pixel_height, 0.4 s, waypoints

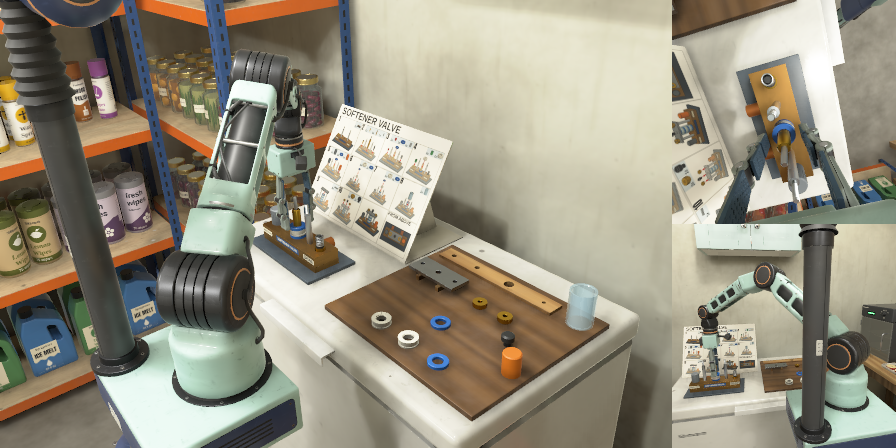R -138 680 1347, 0 100 0, -81 -1 -59, 54. Base. Camera 784, -3 46 89, 100 7 0

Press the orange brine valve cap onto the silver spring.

R294178204500500500500 B500500500
